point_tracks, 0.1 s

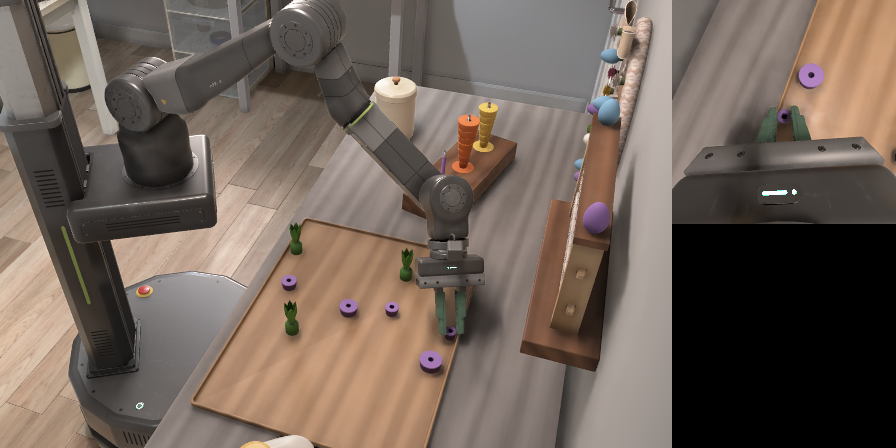R 198 177 1192, 5 99 9, -100 5 -5, 19. Base. Camera 934, -1 -77 -64
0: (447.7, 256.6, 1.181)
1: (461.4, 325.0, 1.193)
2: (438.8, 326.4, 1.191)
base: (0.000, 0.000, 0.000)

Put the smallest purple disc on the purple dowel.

0: (448.6, 246.3, 1.169)
1: (456.9, 315.8, 1.180)
2: (445.3, 316.5, 1.179)
